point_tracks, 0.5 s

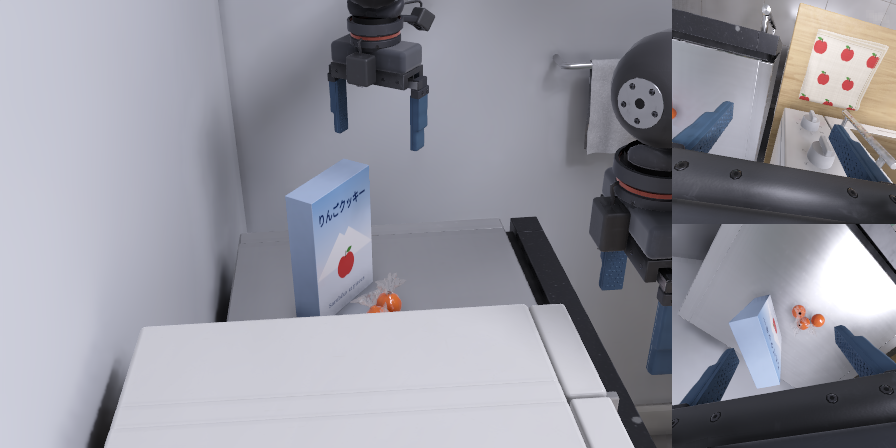R 56 -124 1037, 5 87 49, 81 25 -53, 110. L 262 80 683, 5 87 50, 3 50 -87, 110. Camera 678, -5 -87 -50
0: (374.6, 41.5, 0.978)
1: (337.5, 121.1, 1.072)
2: (419.3, 139.7, 1.003)
10: (654.6, 193.1, 0.623)
11: (663.5, 362.5, 0.626)
12: (609.3, 273.3, 0.739)

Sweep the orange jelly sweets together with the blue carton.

done
